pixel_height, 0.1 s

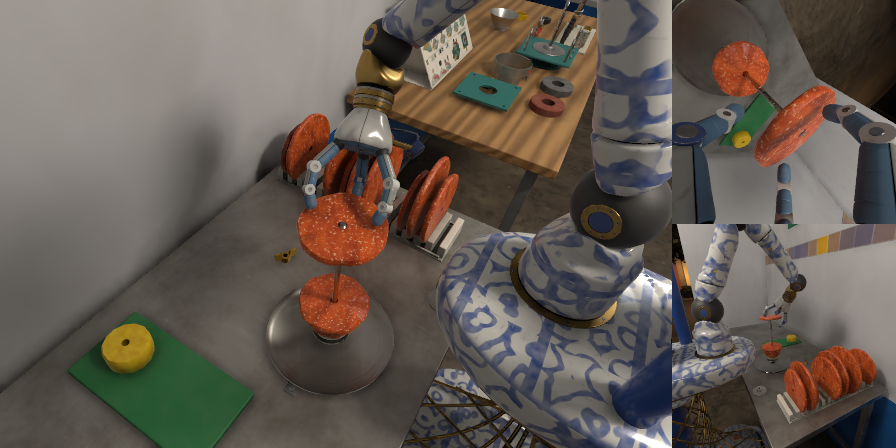R 50 453 483, -18 74 -65, -21 -67 -71, 98, tips 0 -58 147, 49 28 147, -50 29 147. Base. Camera 767, 5 71 70, 100 -7 0

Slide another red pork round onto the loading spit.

R346207316512500496501t500499500i500500500m500500500
